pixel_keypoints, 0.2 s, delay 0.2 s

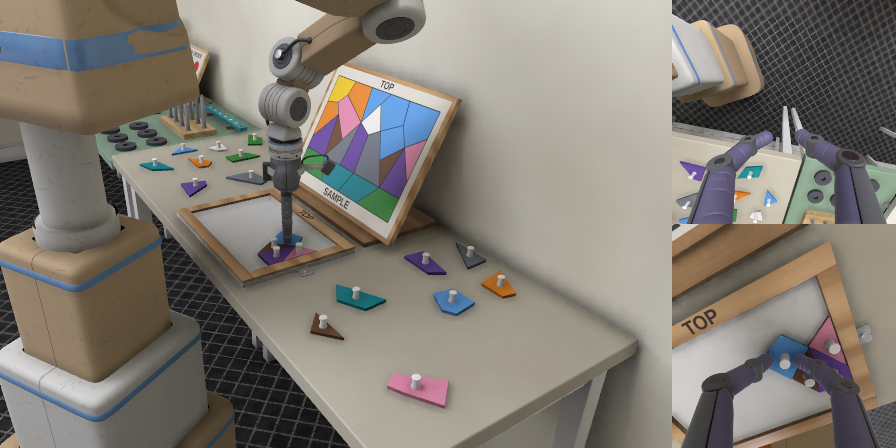R -90 12 1072, -2 89 45, 9 45 -89, 23, tips 0 -20 146, 0 19 147. L -656 -258 1269, -2 89 45, -74 -32 59, 25, tips 0 21 146, 0 -21 146. Base. Camera 528, 2 -89 -45

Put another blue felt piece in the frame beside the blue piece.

R454395482454479485455497480t500500500i500500499 L190239500197320500206326500i500500500 B500500500
